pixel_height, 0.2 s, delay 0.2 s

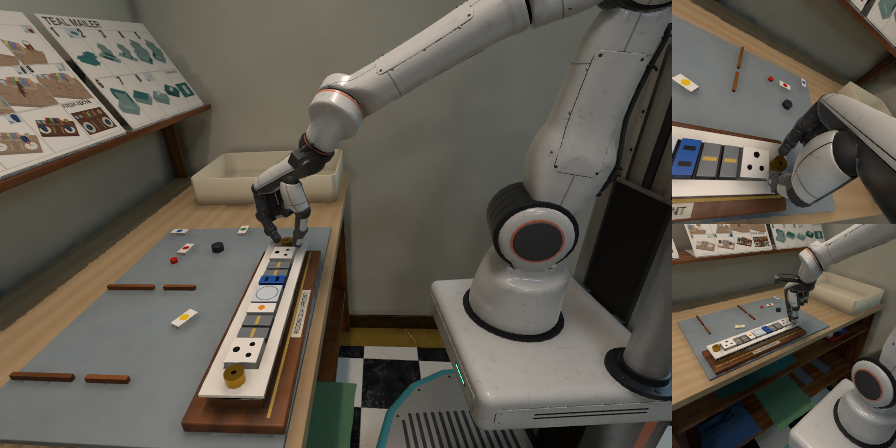R -124 346 646, 1 100 0, -87 0 49, 15, tips 20 42 176, 22 92 178, 9 64 89, -14 60 80, -31 59 72. Base. Camera 429, -3 45 89, 100 6 0

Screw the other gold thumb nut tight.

R285236083500472500501t502498500i500500500m500499502r500499502l500499502 B500500500
